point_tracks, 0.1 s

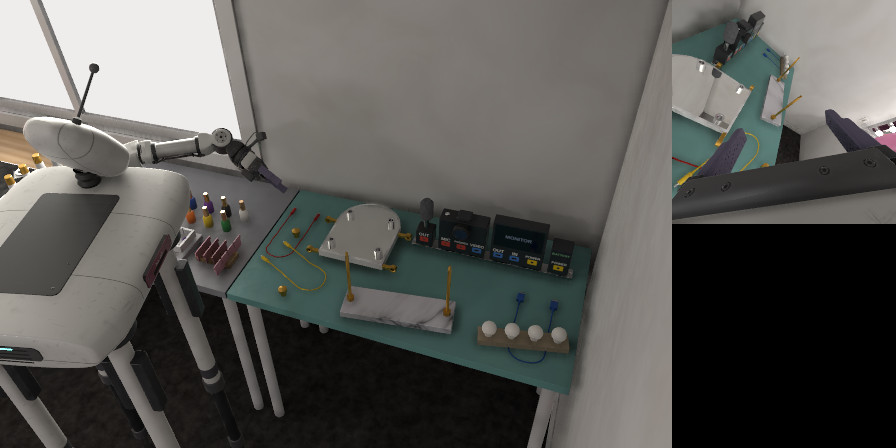R -167 -116 1823, 79 60 -13, -6 -14 -99, 110. Base. Camera 1415, -8 -75 -66
0: (247.8, 160.4, 1.839)
1: (282.0, 188.1, 1.888)
2: (275.5, 179.5, 1.759)
base: (0.000, 0.000, 0.000)

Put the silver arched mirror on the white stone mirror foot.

0: (254.6, 167.3, 1.850)
1: (287.5, 196.5, 1.893)
2: (291.8, 172.2, 1.783)
